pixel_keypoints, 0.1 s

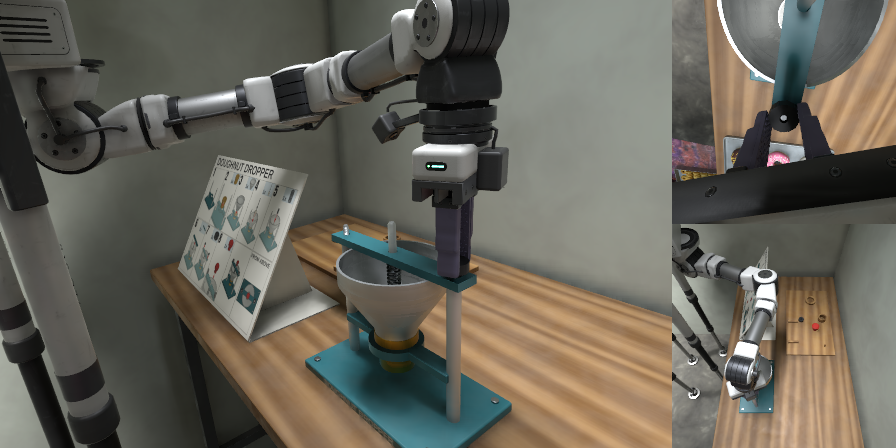R 123 35 436, 7 95 31, 54 -30 79, 29. Base. Camera 399, -8 -95 -31

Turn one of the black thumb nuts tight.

R619375502613554527620544476
